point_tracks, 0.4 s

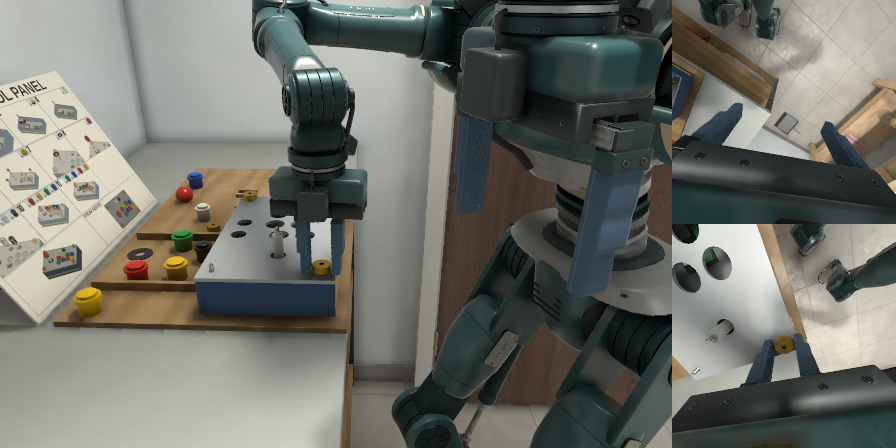R -19 49 654, 2 91 42, 98 6 -16, 29. L 121 3 335, 1 91 42, 32 39 -86, 110. Base. Camera 401, -1 -91 -42
0: (317.5, 172.5, 0.604)
1: (301.9, 260.3, 0.658)
2: (339.3, 263.0, 0.651)
10: (549.9, 32.7, 0.285)
11: (595.5, 275.8, 0.280)
12: (465.7, 193.5, 0.391)
base: (0.000, 0.000, 0.000)

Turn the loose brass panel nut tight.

0: (317.5, 172.5, 0.604)
1: (308.1, 260.6, 0.658)
2: (333.0, 262.7, 0.651)
